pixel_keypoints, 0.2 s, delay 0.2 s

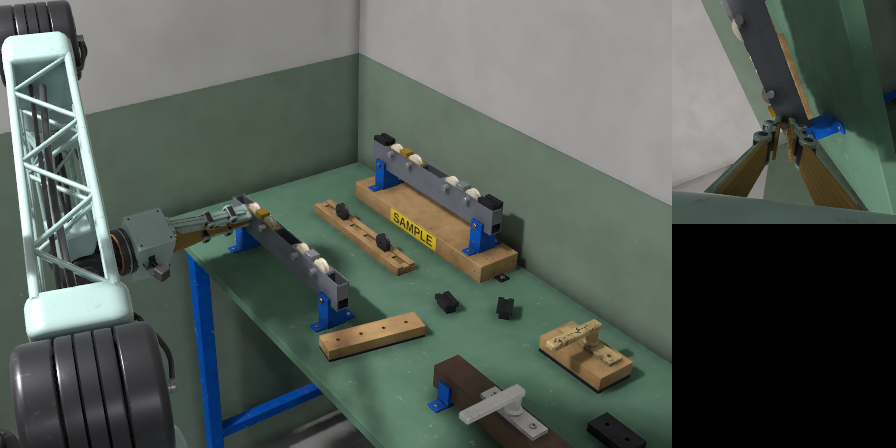R -200 -12 1797, 82 -26 50, -30 55 78, 12. Base. Camera 991, 0 -86 -50

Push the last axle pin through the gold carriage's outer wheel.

R348513500404480497400499503 B500500500
